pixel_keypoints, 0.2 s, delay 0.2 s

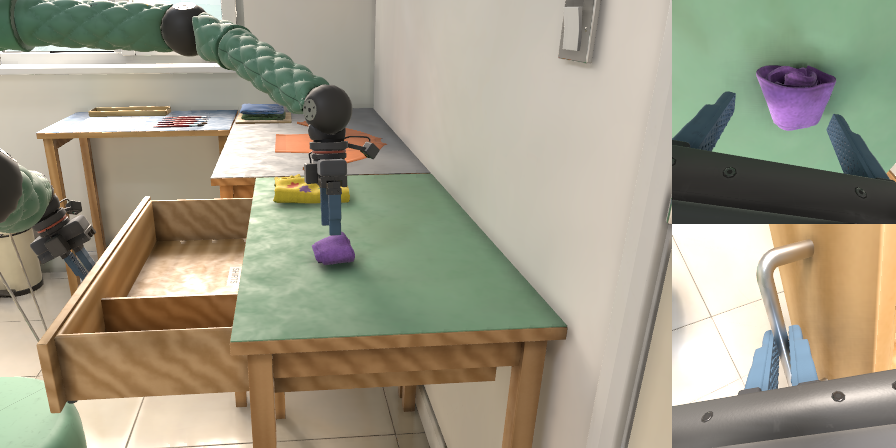R -513 110 1211, 44 83 35, 89 -44 -8, 12. L -10 -1 1075, 2 98 18, 16 17 -97, 92. Base. Camera 1220, 0 -94 -35

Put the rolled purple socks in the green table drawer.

R221507501253581501261574501 L492411470502520481487495483 B500500500
